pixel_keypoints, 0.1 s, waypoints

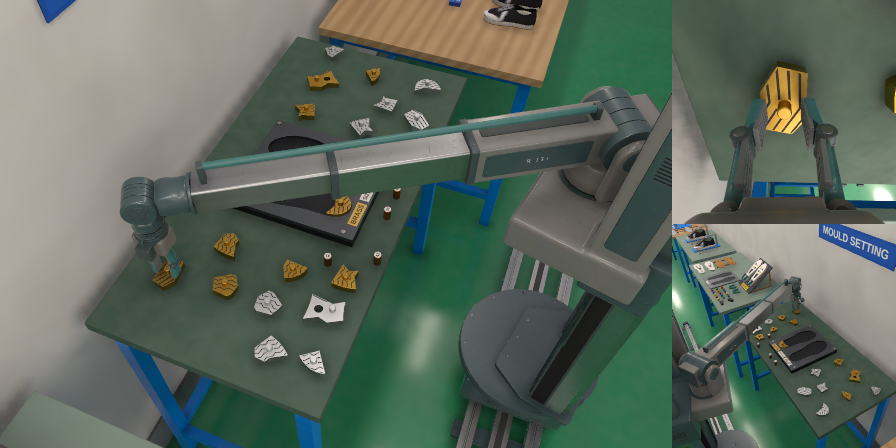R -375 96 1350, 1 61 79, 95 24 -19, 34. Base. Camera 2009, -1 -61 -79

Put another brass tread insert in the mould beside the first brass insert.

R317515500327562498334565502 B500500500
